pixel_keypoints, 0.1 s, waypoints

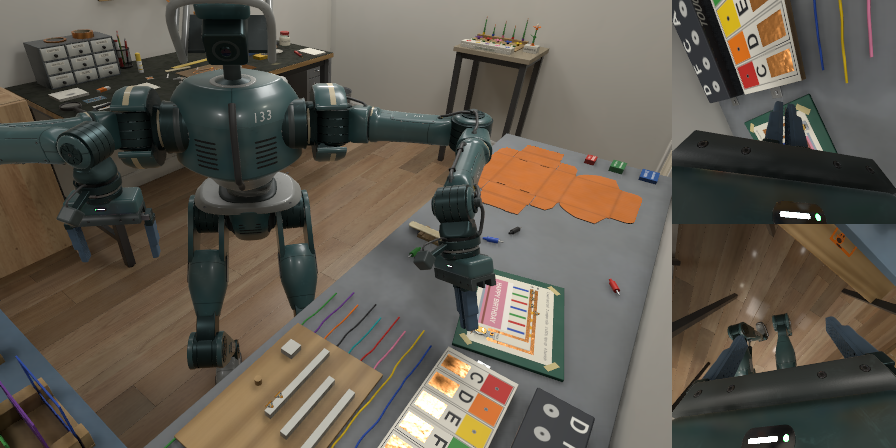R -389 50 791, -3 82 57, -99 6 -13, 110. L 232 171 763, 16 98 14, -32 -8 94, 5. Base. Camera 635, 3 -82 -57

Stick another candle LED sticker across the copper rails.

R267455500 L640538511640632518650640512
